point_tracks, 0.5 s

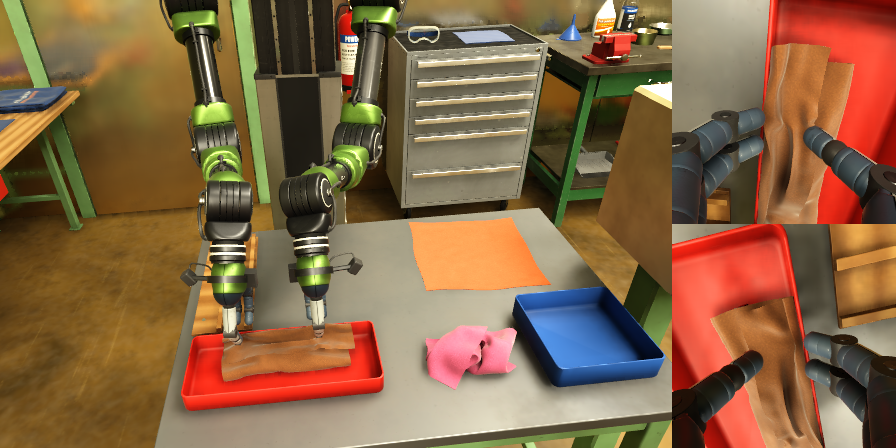R -175 188 903, 4 83 56, 3 -56 83, 31, tips 0 -25 145, 12 23 146, -12 23 146. L -34 177 911, 4 83 55, 11 55 -83, 29, tips 0 24 146, 12 -22 147, -12 -23 147. Base. Camera 1560, -4 -84 -54
0: (228.5, 275.7, 0.835)
1: (236.0, 336.8, 0.882)
2: (241.3, 316.4, 0.923)
3: (0.000, -0.025, 0.145)
4: (0.012, 0.023, 0.146)
5: (-0.012, 0.023, 0.146)
10: (312.4, 268.5, 0.844)
11: (317.7, 329.3, 0.891)
12: (315.5, 310.3, 0.931)
13: (0.000, 0.024, 0.146)
14: (0.012, -0.022, 0.147)
15: (-0.012, -0.023, 0.147)
base: (0.000, 0.000, 0.000)

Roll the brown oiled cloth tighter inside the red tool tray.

0: (225.0, 295.5, 0.807)
1: (234.8, 352.5, 0.865)
2: (239.8, 329.0, 0.904)
4: (0.012, 0.024, 0.146)
5: (-0.012, 0.022, 0.146)
10: (312.7, 284.3, 0.822)
11: (317.6, 342.9, 0.876)
12: (315.3, 322.1, 0.914)
13: (0.000, 0.023, 0.146)
